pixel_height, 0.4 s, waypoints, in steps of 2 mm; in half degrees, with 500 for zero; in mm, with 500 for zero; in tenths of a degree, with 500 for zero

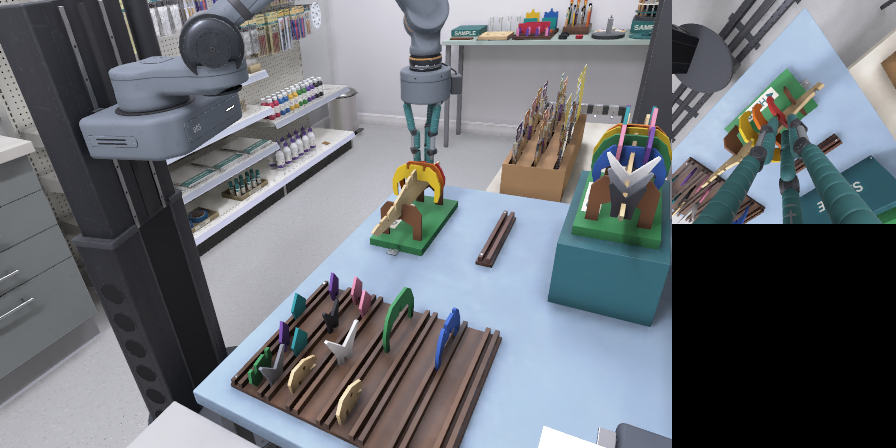R 159 405 961, 0 100 0, 51 0 86, 18. Base. Camera 1342, -5 49 87, 100 9 0

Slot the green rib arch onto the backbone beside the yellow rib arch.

R423145487500497500510 B500500500
